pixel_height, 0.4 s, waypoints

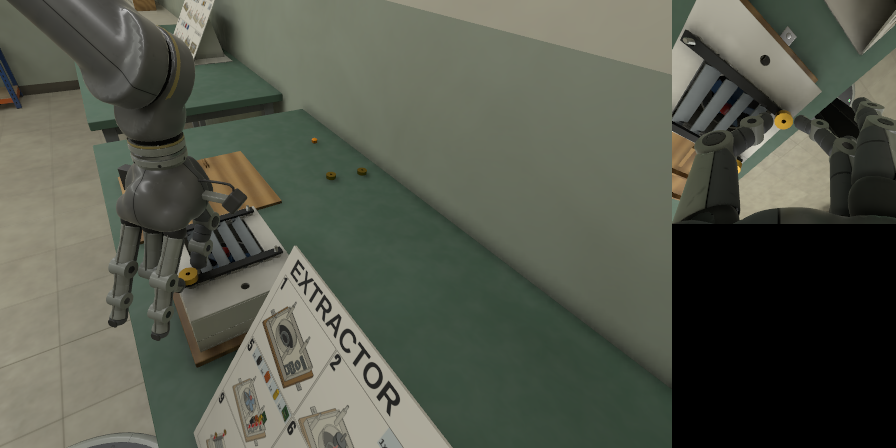R -196 394 374, -2 100 -4, -30 -4 -95, 28, tips 0 -27 175, 30 97 176, 0 24 178, -30 100 175. Base. Camera 511, 3 63 78, 100 -5 0

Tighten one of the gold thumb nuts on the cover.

R185267116501401500504t500498500i500521487m500502500r500519487 B500500500
